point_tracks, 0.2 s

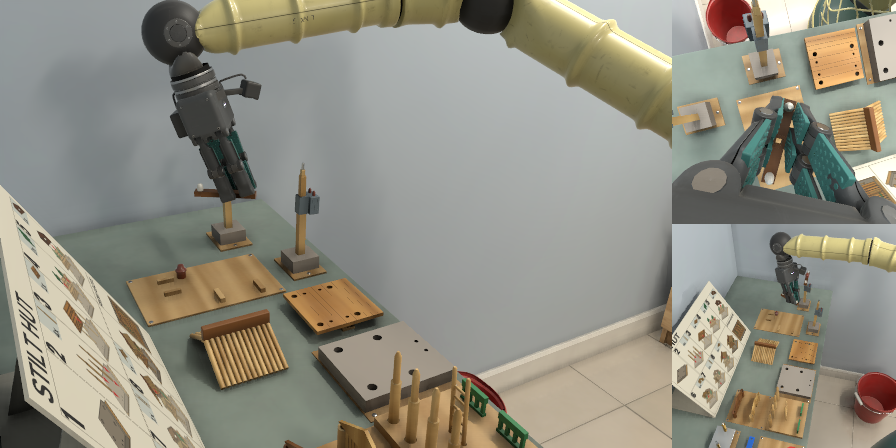R -150 -59 968, 31 87 38, -2 40 -92, 13. Camera 519, 2 -91 -42
0: (204.4, 108.3, 0.922)
1: (236.7, 179.7, 0.983)
2: (233.1, 187.4, 0.953)

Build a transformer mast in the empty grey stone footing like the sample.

0: (213.0, 100.6, 0.913)
1: (242.5, 171.7, 0.979)
2: (244.8, 176.1, 0.961)
